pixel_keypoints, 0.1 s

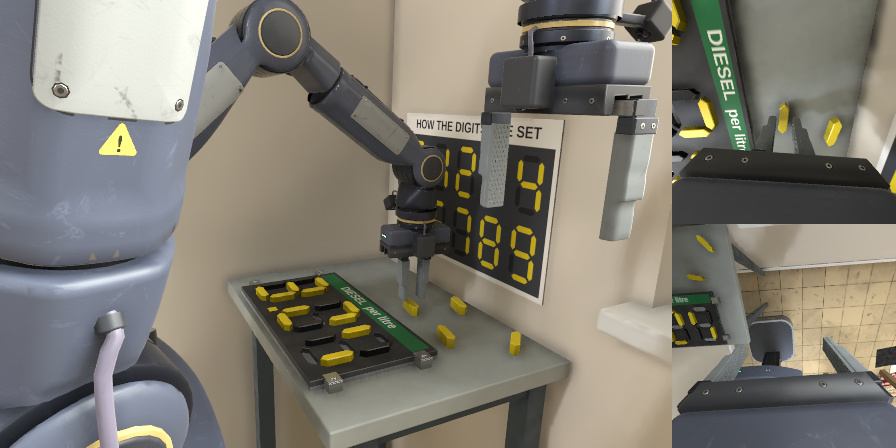R 170 -14 391, -1 97 25, 44 23 -87, 110. L 134 119 854, -1 97 25, 96 -6 28, 22. Base. Camera 360, 0 -97 -25

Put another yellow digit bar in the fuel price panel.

L578502500585598500564602500 B500500500
